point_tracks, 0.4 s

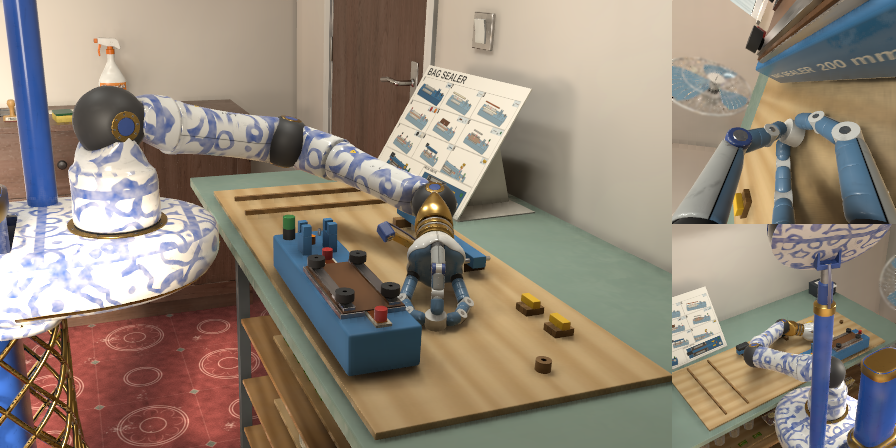R 140 120 1009, -9 61 -79, 1 79 61, 17, tips 0 -5 145, 21 11 146, -19 10 146. Base. Camera 470, 2 -95 -32
0: (434.4, 254.1, 1.104)
1: (436.7, 299.7, 0.998)
2: (434.7, 319.0, 1.021)
3: (0.000, -0.005, 0.145)
4: (0.021, 0.011, 0.146)
5: (-0.019, 0.010, 0.146)
base: (0.000, 0.000, 0.000)

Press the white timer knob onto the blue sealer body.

0: (434.4, 255.1, 1.104)
1: (436.3, 304.7, 1.002)
2: (435.0, 316.4, 1.016)
3: (0.000, -0.002, 0.144)
4: (0.013, 0.009, 0.143)
5: (-0.011, 0.008, 0.143)
